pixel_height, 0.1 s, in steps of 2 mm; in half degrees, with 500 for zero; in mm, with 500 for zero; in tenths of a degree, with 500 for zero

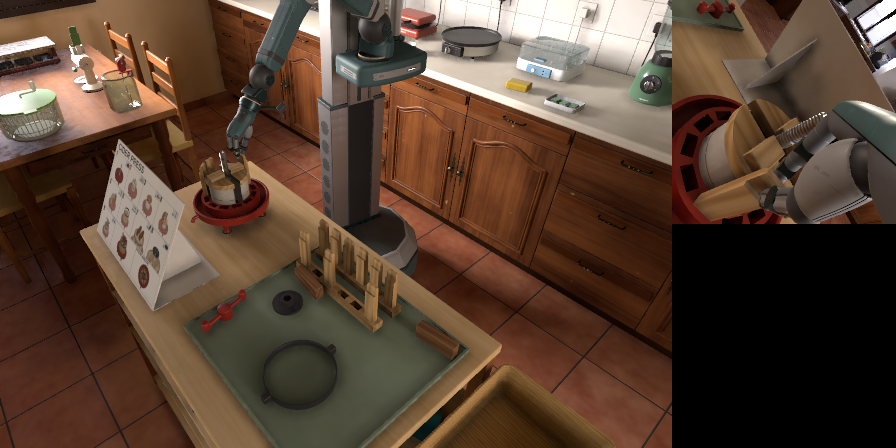R -309 712 1226, -16 99 3, -53 -6 -85, 0, tips 15 37 125, 16 56 126, 6 44 67. Base. Camera 1715, -1 63 78, 100 2 0

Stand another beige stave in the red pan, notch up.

R239155499500500500500t501507498i501492498m500500501 B500500500
